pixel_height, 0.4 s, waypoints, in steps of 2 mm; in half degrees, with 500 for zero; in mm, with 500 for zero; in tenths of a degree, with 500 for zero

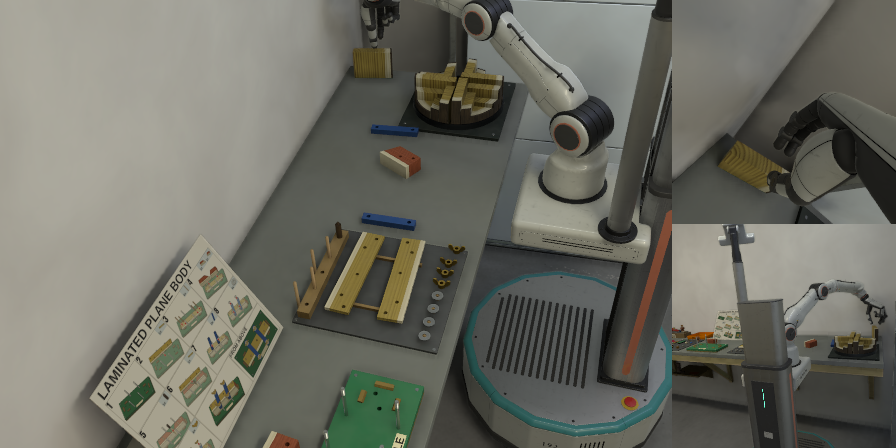R 18 1164 2121, 0 100 0, 17 0 99, 35, tips 21 38 176, 34 95 178, 9 95 178, -14 57 94, -30 55 85. Base. Camera 2164, -6 68 73, 100 9 0

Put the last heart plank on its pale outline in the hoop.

R375047481500500500499t500500500i500500500m500500500r500500499l500500500 B500500500
